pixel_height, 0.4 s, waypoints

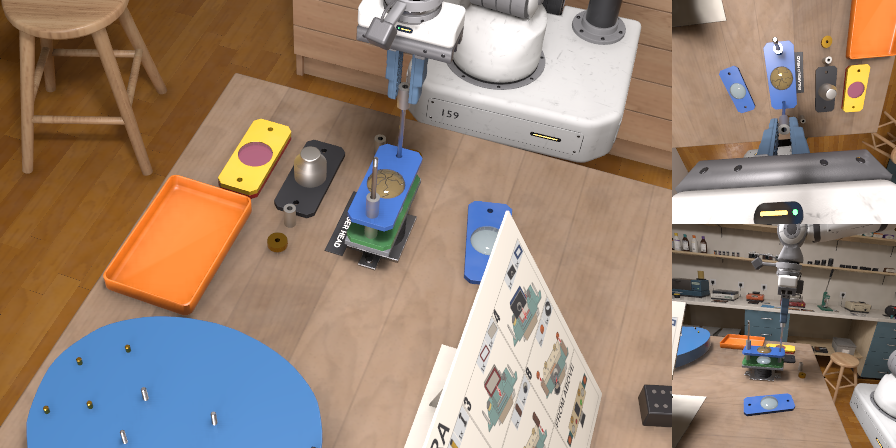R 94 802 886, 0 100 -1, -93 0 36, 15. Camera 1011, 1 76 64, 100 -2 0

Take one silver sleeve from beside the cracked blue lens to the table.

R434060228500500500485
